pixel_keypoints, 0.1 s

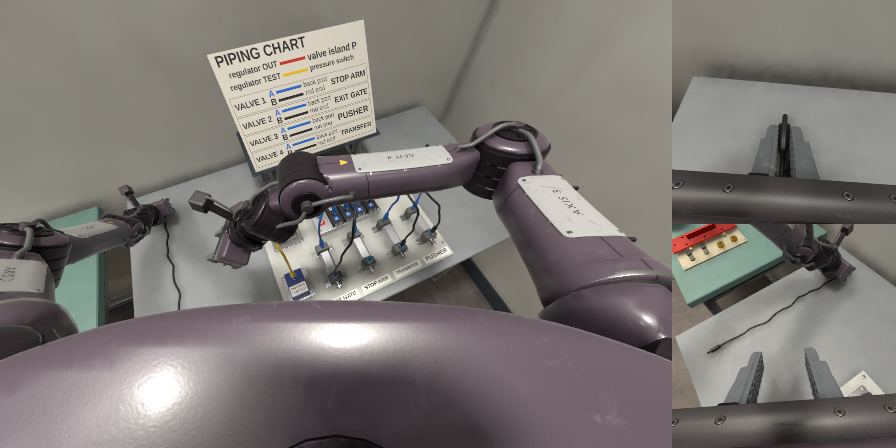R -247 46 502, -72 27 64, 10 -88 47, 42. L -622 -70 861, -32 -32 89, 91 -37 20, 12. Base. Head 0 62. Camera 1565, 0 -47 -88

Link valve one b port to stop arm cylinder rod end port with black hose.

R408510500376552501386511501 L314483502330468501323472503 B500500500 E499500
